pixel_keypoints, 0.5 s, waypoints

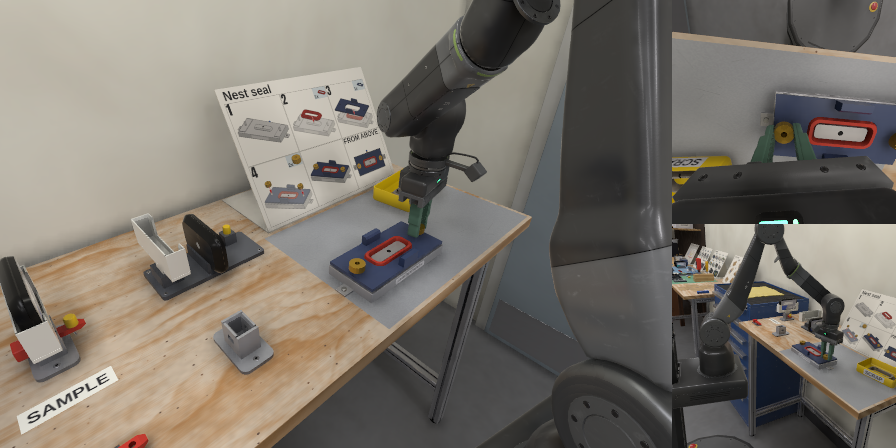R 160 5 741, -2 85 53, -58 42 -70, 25. Base. Camera 440, 2 -85 -53

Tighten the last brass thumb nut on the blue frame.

R589418500584500486576505515 B500500500
